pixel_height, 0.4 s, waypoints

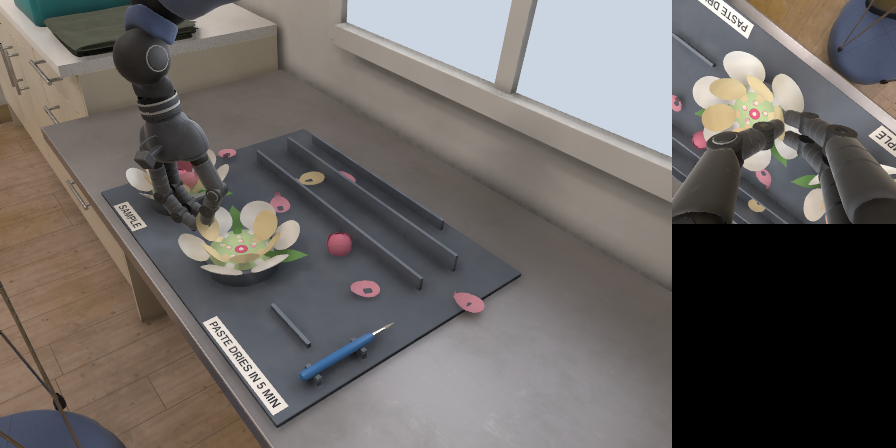R -210 539 746, 20 98 -6, -92 21 34, 0, tips 0 -11 177, 15 8 178, -15 9 178. Base. Camera 634, 2 60 80, 100 -3 0

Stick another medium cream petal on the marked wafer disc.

R201217085500503499500t500503499i500497499m500499500 B500500500
